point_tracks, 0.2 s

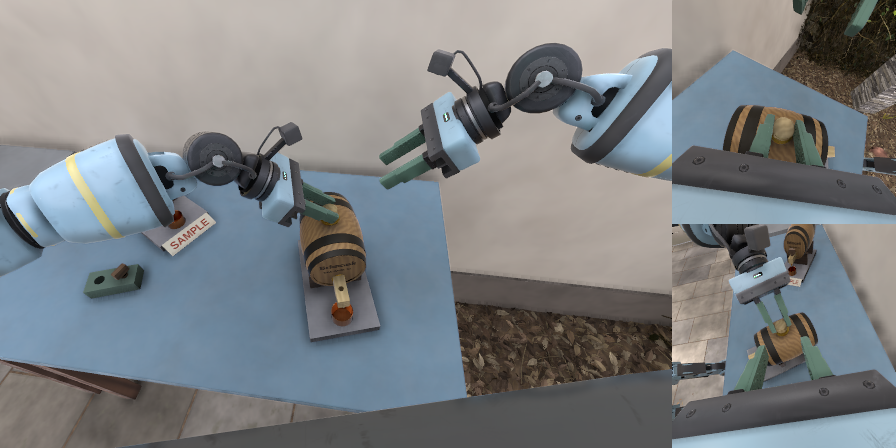R 82 -86 465, -73 38 57, 8 -77 63, 46. L -13 -27 534, 75 31 58, 17 76 -63, 27. Base. Camera 592, 0 -64 -77
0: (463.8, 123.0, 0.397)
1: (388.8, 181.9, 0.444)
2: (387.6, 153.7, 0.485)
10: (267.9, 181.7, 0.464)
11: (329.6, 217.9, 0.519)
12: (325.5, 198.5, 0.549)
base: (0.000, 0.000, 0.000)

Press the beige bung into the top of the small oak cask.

0: (463.4, 122.8, 0.398)
1: (388.7, 181.7, 0.445)
2: (387.5, 153.6, 0.486)
10: (269.8, 188.2, 0.477)
11: (327.6, 218.6, 0.541)
12: (325.9, 210.5, 0.554)
